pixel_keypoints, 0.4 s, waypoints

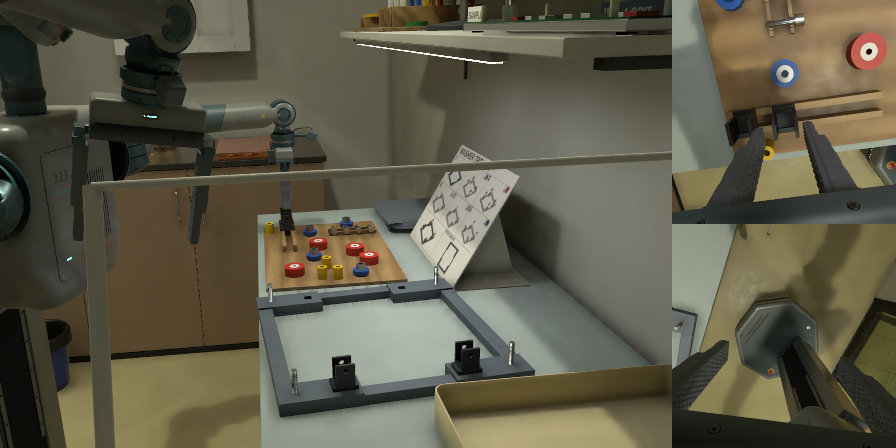R -250 9 817, -18 93 32, -92 -4 -39, 128. L -145 -63 1884, 2 96 29, 12 29 -95, 45. Base. Camera 594, -3 -96 -29

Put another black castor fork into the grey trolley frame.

R310371500 L449434508451499508450489507 B500500500
